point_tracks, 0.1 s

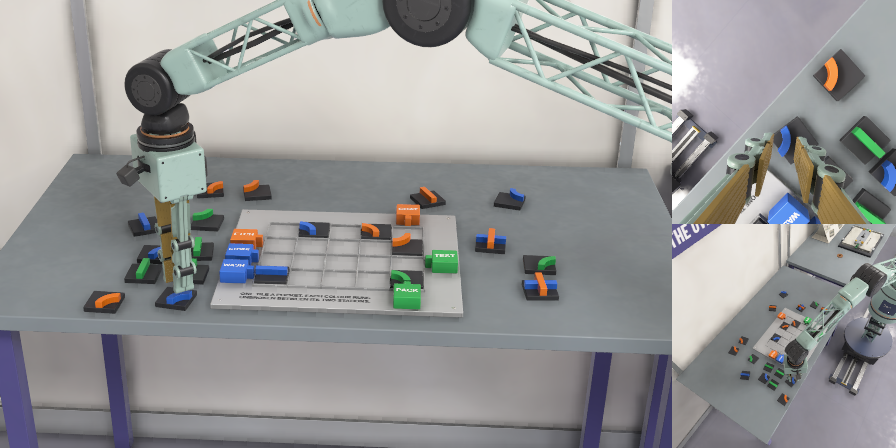R -268 82 1745, 1 89 45, -52 -38 77, 31. Base. Camera 926, 0 -89 -45
0: (171.1, 208.0, 1.691)
1: (182.8, 278.1, 1.725)
2: (170.8, 265.5, 1.764)
base: (0.000, 0.000, 0.000)

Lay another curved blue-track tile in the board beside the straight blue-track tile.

0: (172.0, 208.4, 1.691)
1: (183.1, 278.7, 1.725)
2: (171.0, 265.8, 1.765)
